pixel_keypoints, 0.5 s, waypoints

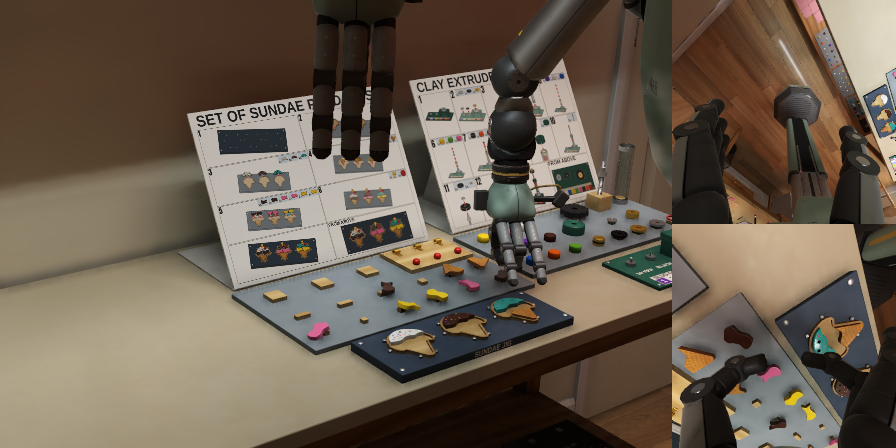R 277 73 1822, -1 97 23, 17 23 -96, 35, tips 0 -27 129, 23 103 129, 0 26 131, -23 102 129. L 15 -93 966, -3 93 36, 4 -35 93, 126, tips 0 76 145, 23 -74 147, 0 -74 147, -23 -74 147. Base. Camera 765, 4 -93 -36

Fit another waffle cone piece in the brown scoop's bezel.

R651433554646531551647541553t500500500i500499500m500500500r500500500 L522135500518307500514375500 B500500500
